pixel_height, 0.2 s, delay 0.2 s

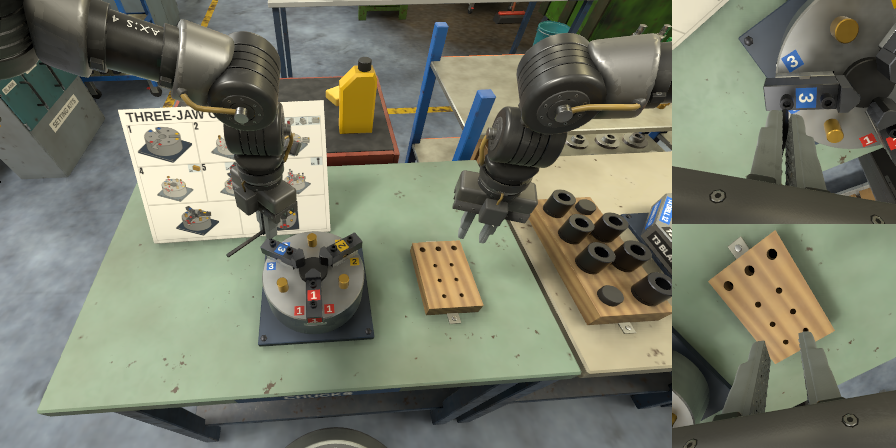R 248 475 356, 1 100 0, 96 0 -28, 26. L -123 479 367, -7 99 -7, 74 0 -67, 5. Base. Camera 647, 0 78 62, 100 0 0

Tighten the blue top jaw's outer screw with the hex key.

R473232171500500500500 L271231158488500511495 B500500500
